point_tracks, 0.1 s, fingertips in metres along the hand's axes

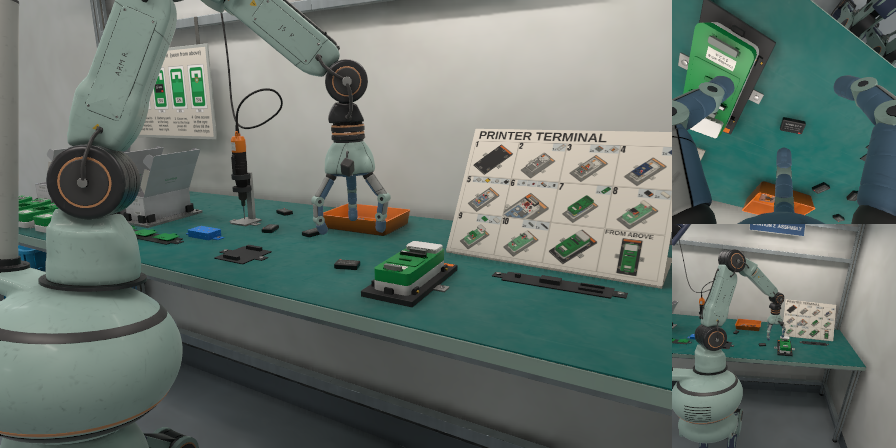R 30 -5 969, 5 97 25, -83 -9 54, 102, tips 0 -59 147, 51 29 147, -51 30 147. Base. Camera 1172, -4 -97 -25
0: (348.2, 156.0, 0.939)
1: (380.0, 223.7, 0.936)
2: (324.1, 217.6, 1.002)
3 thumb: (0.000, -0.059, 0.147)
4 index: (0.051, 0.029, 0.147)
5 middle: (-0.051, 0.030, 0.147)
base: (0.000, 0.000, 0.000)

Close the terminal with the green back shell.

done
